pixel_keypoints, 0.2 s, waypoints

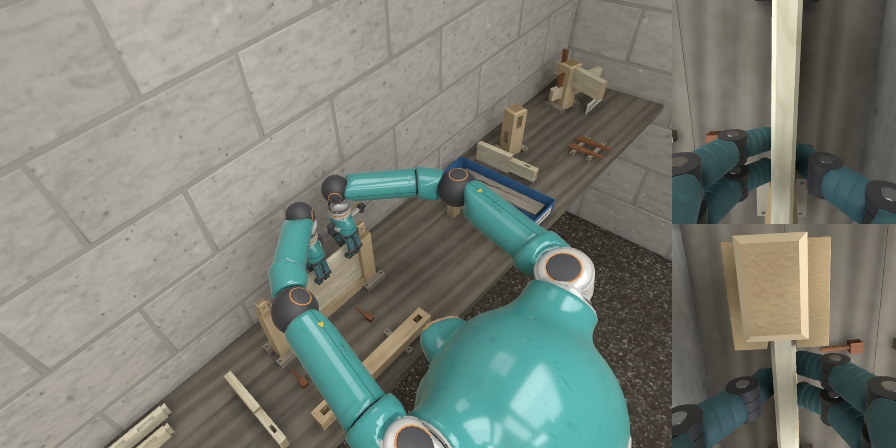R 31 72 1353, 14 69 71, 67 46 -58, 6, tips 0 -11 145, 12 12 146, -12 12 146. L -54 141 1310, 15 68 71, -65 -48 59, 7, tips 0 12 145, 12 -12 146, -12 -12 146. Base. Camera 1219, -14 -68 -72

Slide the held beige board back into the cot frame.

R504493501508533499512538502t500499500i500501500m500501500 L472533501478572499482577503t500501500i500499500m500499500
